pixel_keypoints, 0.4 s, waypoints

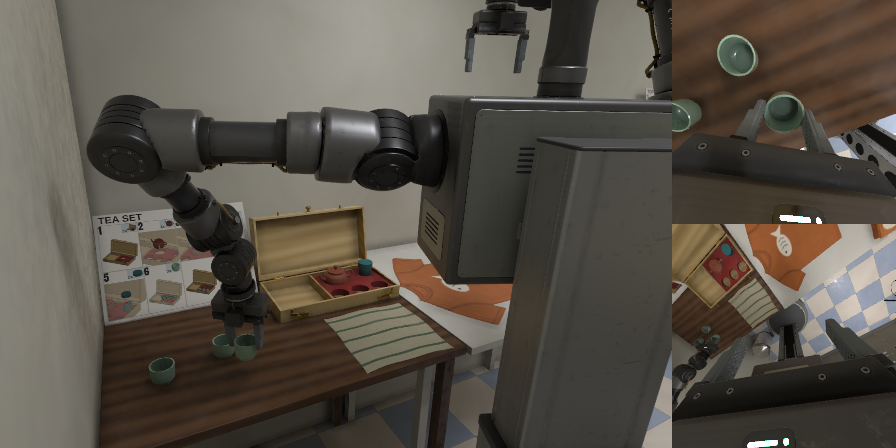R 376 -374 1012, -2 95 31, 100 0 7, 110. L -198 257 929, 1 89 46, 99 7 -15, 50. Base. Camera 619, 2 -95 -31

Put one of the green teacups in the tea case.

R662183500 L453567626469635606450623626 B500500500
